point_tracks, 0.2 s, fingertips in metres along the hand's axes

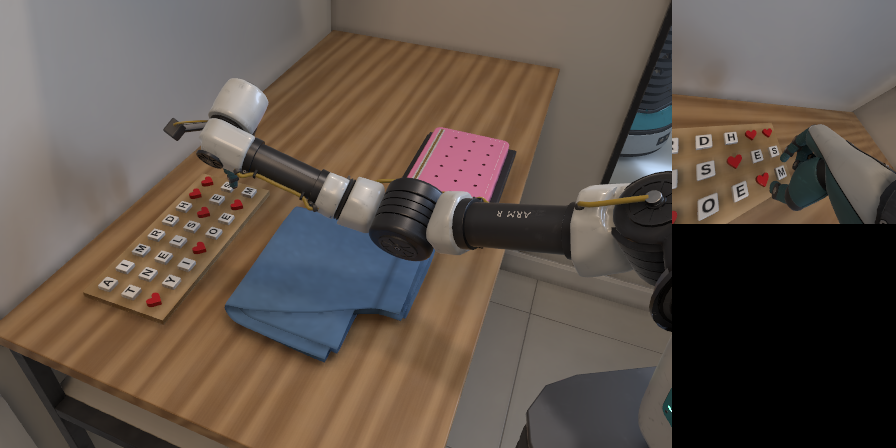R -200 -94 1054, 0 75 67, -37 -62 69, 18, tips 15 24 125, 15 70 125, 6 43 74, -10 40 66, -21 39 60. Base. Camera 710, 0 -76 -65
0: (220.2, 118.1, 0.974)
1: (231.4, 179.0, 1.041)
2: (226.6, 168.0, 1.067)
3 thumb: (0.015, 0.024, 0.125)
4 index: (0.015, 0.070, 0.125)
5 middle: (0.006, 0.043, 0.074)
6 ring: (-0.010, 0.040, 0.066)
7 little: (-0.021, 0.039, 0.060)
base: (0.000, 0.000, 0.000)

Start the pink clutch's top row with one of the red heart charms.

0: (223.2, 117.2, 0.984)
1: (233.7, 177.9, 1.050)
2: (229.0, 167.2, 1.076)
4 index: (0.015, 0.069, 0.125)
5 middle: (0.006, 0.043, 0.075)
base: (-0.001, -0.003, -0.002)
